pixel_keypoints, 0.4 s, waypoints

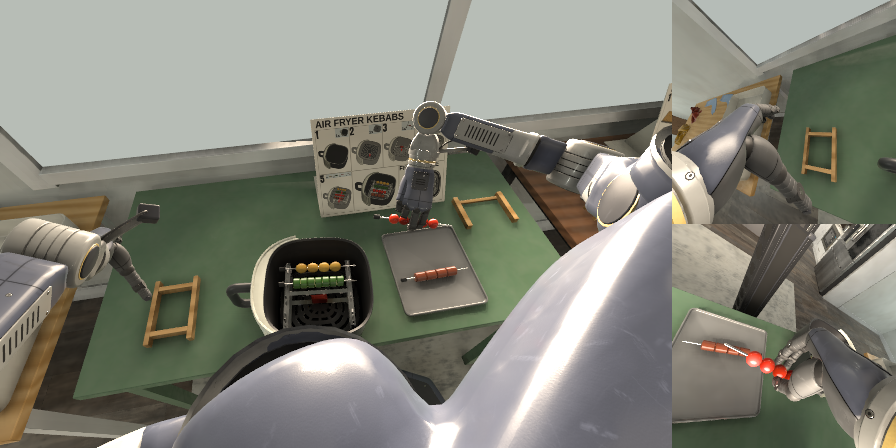R 194 -10 746, 0 59 81, -20 79 -58, 17, tips 14 28 124, 24 60 126, 6 61 125, -10 41 57, -21 40 52. L -384 83 563, 0 60 80, 68 58 -44, 96, tips 17 31 114, 23 -122 116, 4 -123 122, -14 -122 116, -34 -117 93. Base. Camera 1573, 0 -60 -80

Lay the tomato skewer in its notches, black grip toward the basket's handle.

R549475421541517429541528439t502510498i499493498m500497499r499502499l500501499 L251509501307597501283536501t500501500i500498498m500501500r500500500l500500500 B500500500
